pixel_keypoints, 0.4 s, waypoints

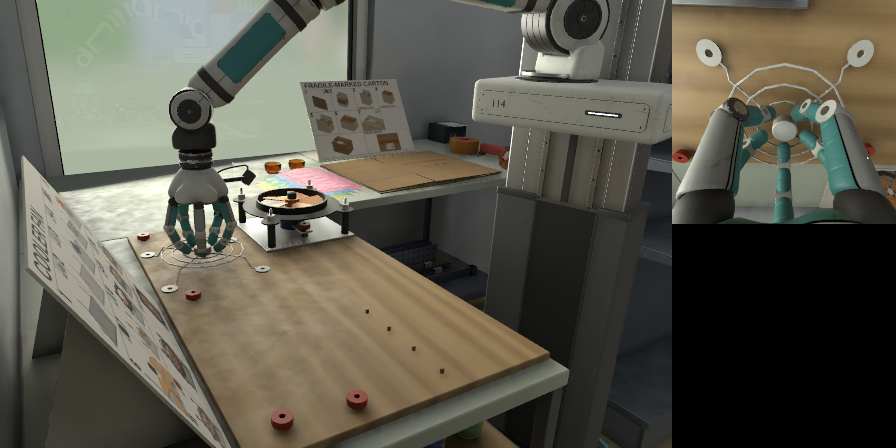R -252 38 1005, -1 94 33, -40 30 -87, 42, tips 0 -29 146, 27 -9 146, 17 23 147, -17 23 147, -28 -9 146. Base. Camera 1243, 1 -94 -33

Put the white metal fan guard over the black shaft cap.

R362437500374523493359534507t500510500i493503500m496494500r504494500l510503500
